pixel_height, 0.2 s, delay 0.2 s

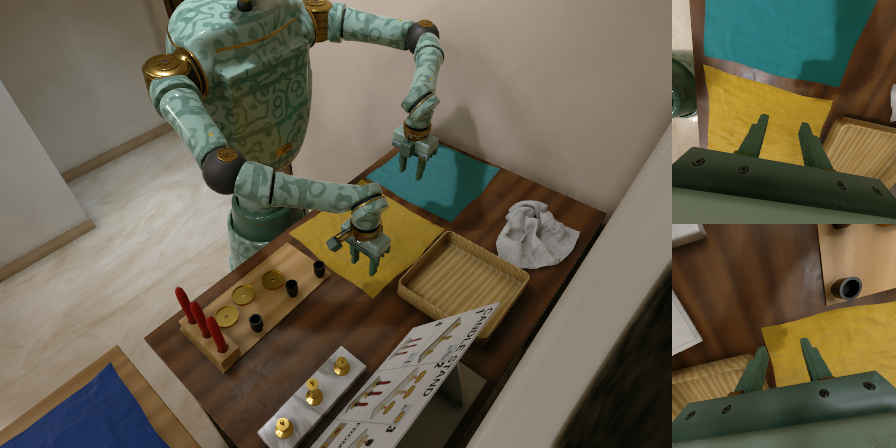R 50 803 639, 0 100 2, -73 -1 68, 46. L 189 734 906, 0 100 1, 74 1 -67, 43. Base. Camera 897, -2 72 69, 100 2 0

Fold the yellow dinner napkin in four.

R364270069500500500500 L426196106499500499500 B500500500
